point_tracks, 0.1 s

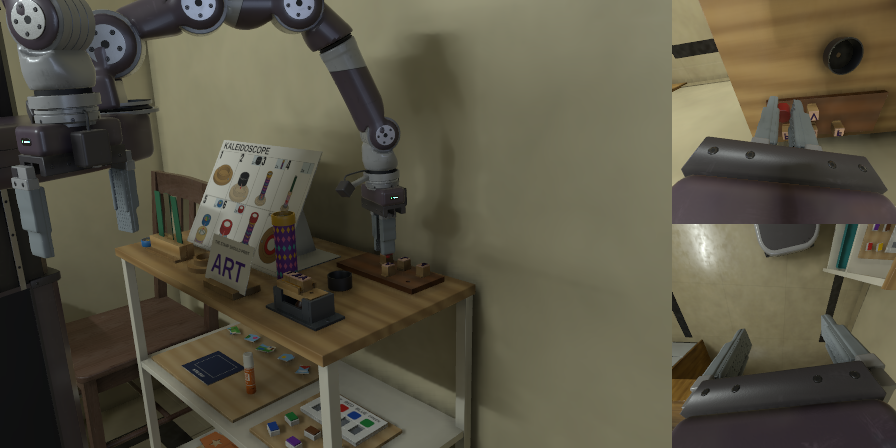R -278 9 648, 5 96 27, 58 -24 78, 94. L 97 43 1153, 6 96 27, -39 -23 89, 18. Base. Camera 459, -5 -96 -27
0: (68.2, 123.1, 0.616)
1: (36.5, 245.3, 0.604)
2: (129.9, 219.1, 0.693)
10: (381.1, 185.8, 1.120)
11: (379.2, 242.3, 1.170)
12: (388.1, 247.3, 1.136)
base: (0.000, 0.000, 0.000)

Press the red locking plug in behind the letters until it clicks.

0: (68.0, 123.0, 0.616)
1: (36.5, 245.2, 0.604)
2: (129.9, 218.9, 0.693)
10: (371.2, 184.3, 1.104)
11: (370.0, 243.2, 1.144)
12: (377.0, 245.3, 1.129)
